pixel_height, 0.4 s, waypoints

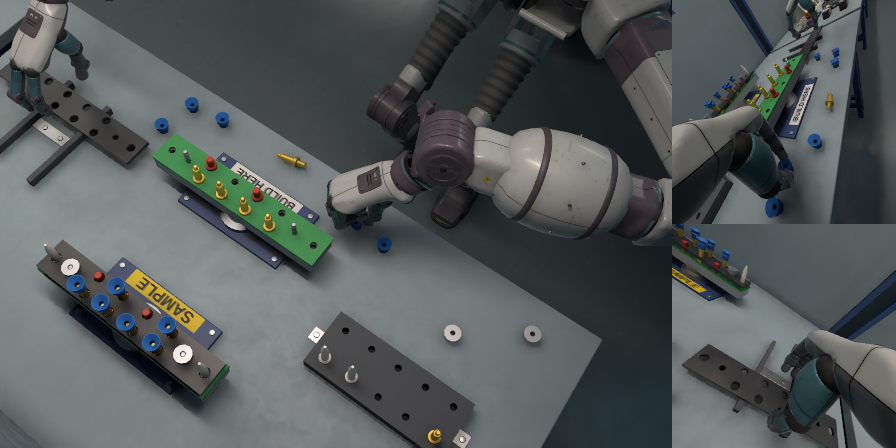R -471 979 761, 0 100 0, -59 0 -81, 71, tips 22 12 154, 30 104 155, 6 104 155. L 52 1021 524, 1 100 -2, 99 0 14, 7, tips 22 -39 152, 24 -76 154, 9 -56 79. Base. Camera 1058, 2 89 45, 100 -2 0

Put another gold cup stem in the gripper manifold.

R060087078500500500499t500500500i500500500m500500500 L356221029499500504493t501493498i501506498m500500500 B500500500
